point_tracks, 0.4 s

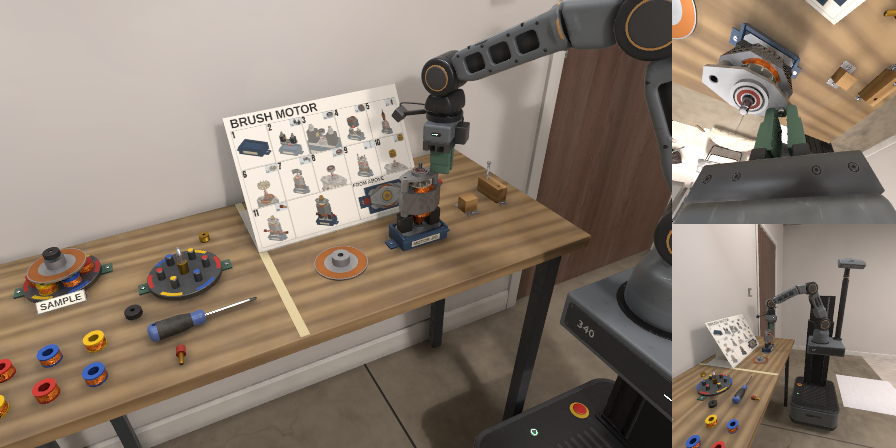R 217 -121 988, 7 84 54, 45 -51 73, 11. Base. Camera 634, -6 -83 -56
0: (443.5, 107.8, 0.922)
1: (438.3, 167.3, 0.976)
2: (442.7, 161.0, 0.999)
base: (0.000, 0.000, 0.000)

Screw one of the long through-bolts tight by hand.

0: (442.1, 105.1, 0.930)
1: (445.0, 165.3, 0.978)
2: (433.2, 157.0, 1.013)
